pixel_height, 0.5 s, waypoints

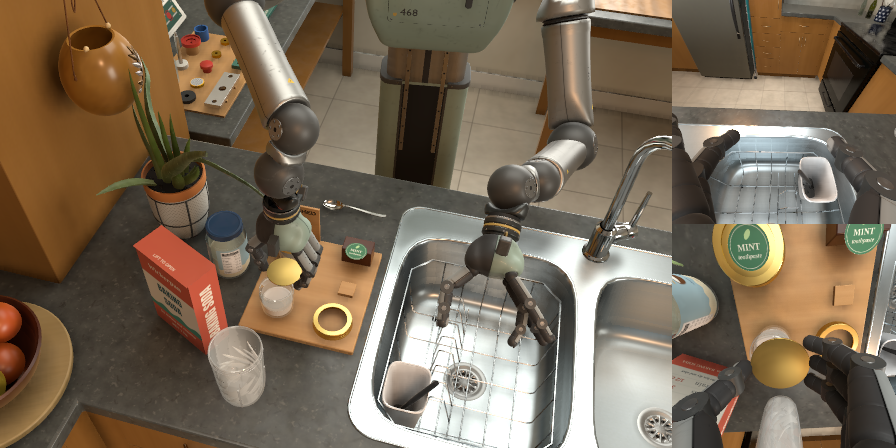R -85 945 746, 0 100 -1, 96 0 -27, 59, tips 0 -43 145, 23 28 146, 0 34 147, -23 28 146. L 225 885 585, -27 48 -84, -95 0 31, 93, tips 0 56 145, 23 -102 129, 0 -55 147, -23 -101 130. Base. Camera 1062, 0 74 67, 100 0 0

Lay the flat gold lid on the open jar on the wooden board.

R274273111499499501485t500503500i500500500m500496499r500500500 L478326177500500500499t500501500i500500500m500500499r500498498 B500500500
